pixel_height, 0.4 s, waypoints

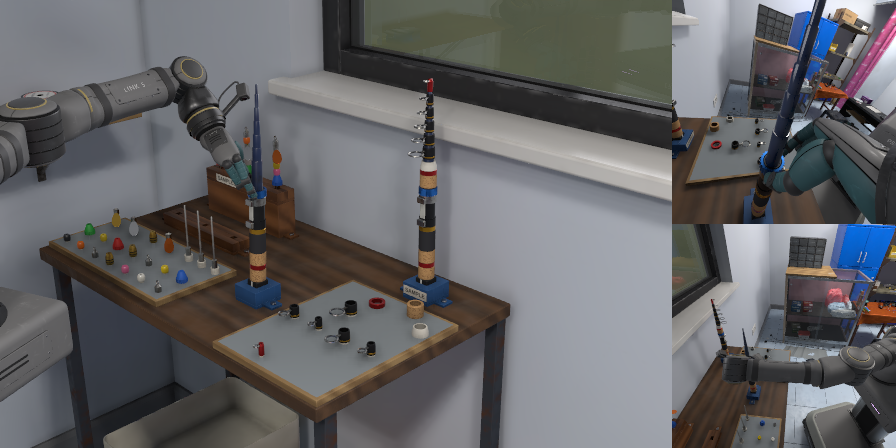R -147 544 1476, 46 88 6, 14 0 -99, 16, tips 13 19 105, 12 58 106, 6 37 54. Base. Camera 748, -1 38 92, 100 2 0

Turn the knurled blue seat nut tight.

R251188203500467500508t500494500i500506500m500499502 B500500500
